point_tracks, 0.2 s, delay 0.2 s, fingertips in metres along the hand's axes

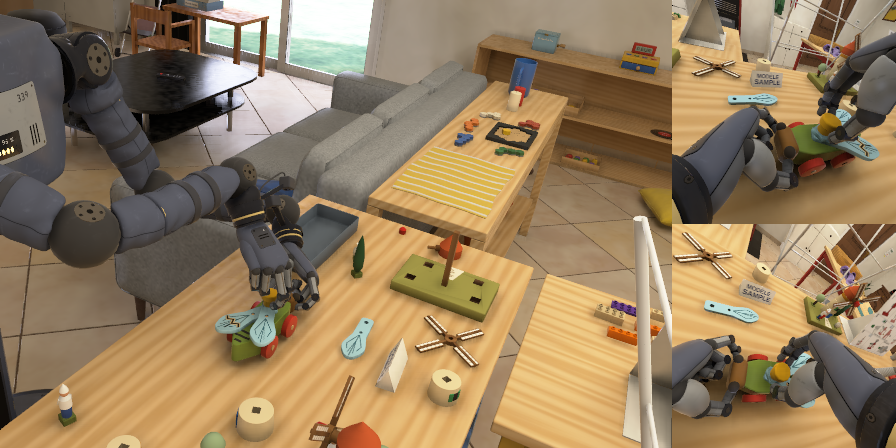R -122 128 1163, -12 86 50, 64 45 -63, 37, tips 15 21 124, 24 73 125, 6 73 125, -9 40 66, -21 39 59. L -105 162 1237, -42 83 -36, -89 -31 34, 26, tips 16 -19 107, 16 -77 108, 6 -45 62, -10 -42 56, -22 -42 51. Camera 781, 11 -87 -49
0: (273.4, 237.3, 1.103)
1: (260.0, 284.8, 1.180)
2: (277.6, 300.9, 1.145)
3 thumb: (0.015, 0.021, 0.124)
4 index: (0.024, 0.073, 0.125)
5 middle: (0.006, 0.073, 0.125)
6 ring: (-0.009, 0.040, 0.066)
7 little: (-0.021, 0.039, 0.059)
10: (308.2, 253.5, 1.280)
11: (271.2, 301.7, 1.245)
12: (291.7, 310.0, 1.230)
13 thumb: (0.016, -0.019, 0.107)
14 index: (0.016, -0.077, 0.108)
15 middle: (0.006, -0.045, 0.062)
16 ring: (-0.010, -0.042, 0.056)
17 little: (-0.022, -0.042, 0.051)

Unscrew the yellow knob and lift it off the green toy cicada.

0: (273.6, 236.5, 1.104)
1: (262.1, 284.0, 1.182)
2: (275.8, 301.1, 1.142)
10: (308.2, 253.3, 1.280)
11: (274.7, 302.8, 1.243)
12: (288.5, 308.4, 1.232)
13 thumb: (0.018, -0.036, 0.102)
14 index: (0.019, -0.058, 0.101)
16 ring: (-0.011, -0.042, 0.056)
